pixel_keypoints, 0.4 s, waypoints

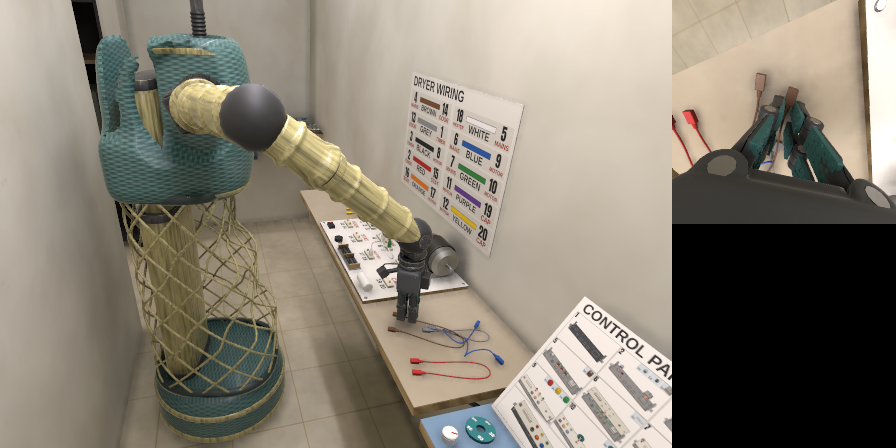R 189 235 1116, 1 90 43, 36 -41 84, 11. Base. Camera 1589, 3 -89 -45

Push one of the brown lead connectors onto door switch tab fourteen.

R594535450591601454592594449 B500500500
